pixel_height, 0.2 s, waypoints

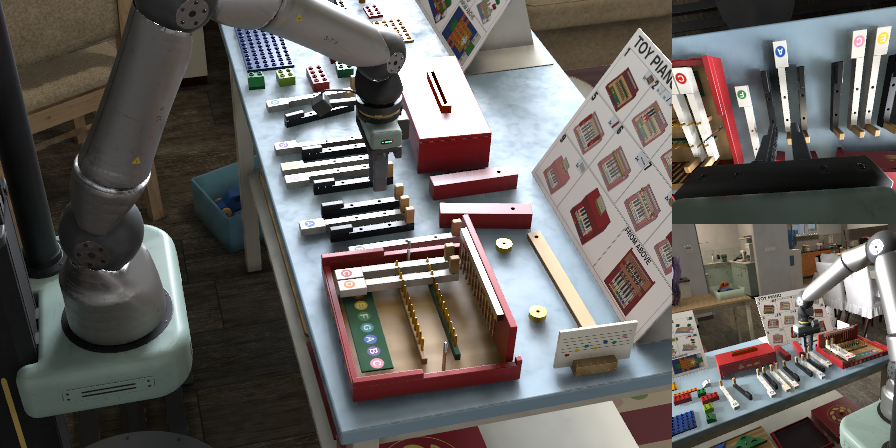R 57 968 1316, 1 100 0, -19 0 98, 18. Base. Camera 1059, -1 63 78, 100 1 0

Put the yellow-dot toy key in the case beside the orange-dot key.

R370159091501502501500 B500499500
